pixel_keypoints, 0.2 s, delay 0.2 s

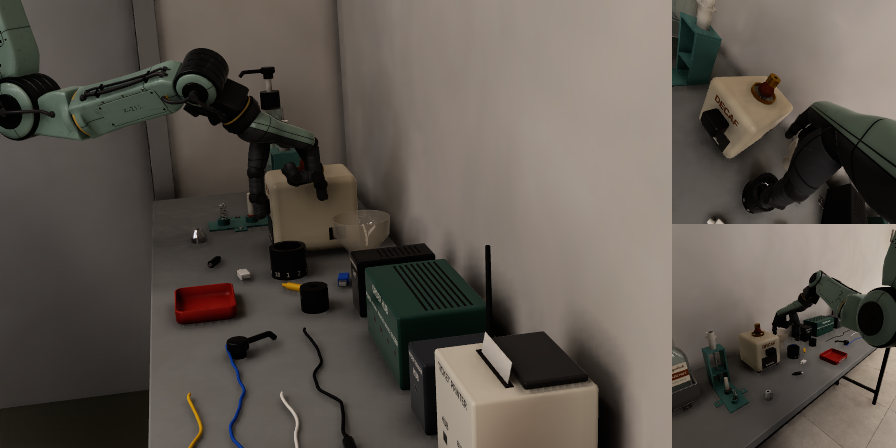R -72 -41 1653, 16 95 27, 86 -27 44, 66, tips 20 -3 149, 19 112 150, 8 52 89, -14 48 80. Camera 528, -6 -96 -27

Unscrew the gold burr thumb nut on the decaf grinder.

R440305535450412545483391523t500517495i501482489m500500500r500500500
